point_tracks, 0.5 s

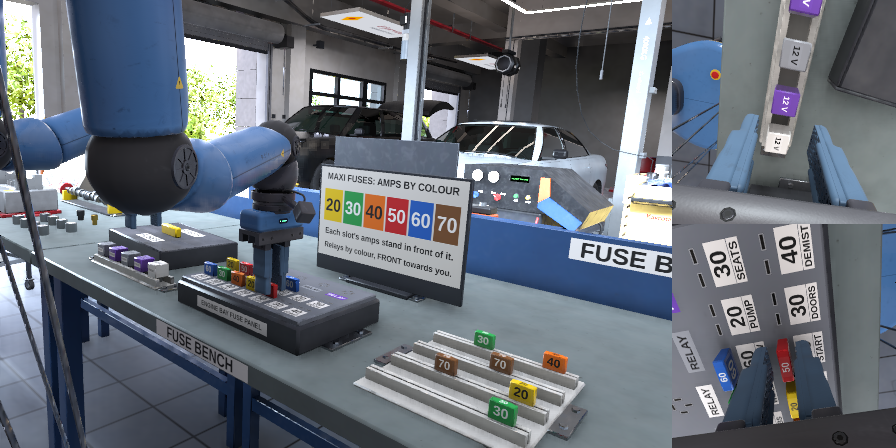R -106 97 813, -5 98 17, -65 10 -75, 22. L -391 -6 1020, -5 98 18, 65 -10 75, 44. Base. Camera 1176, 5 -98 -18
0: (271.6, 209.8, 0.792)
1: (278.9, 280.5, 0.829)
2: (259.5, 285.4, 0.797)
10: (141.6, 160.7, 0.998)
11: (157.0, 218.5, 1.044)
12: (127.6, 221.5, 0.996)
base: (0.000, 0.000, 0.000)

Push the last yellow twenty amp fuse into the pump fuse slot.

0: (277.8, 196.5, 0.780)
1: (285.3, 268.7, 0.817)
2: (264.9, 273.4, 0.785)
10: (140.9, 160.2, 0.997)
11: (156.4, 218.1, 1.042)
12: (126.9, 221.2, 0.994)
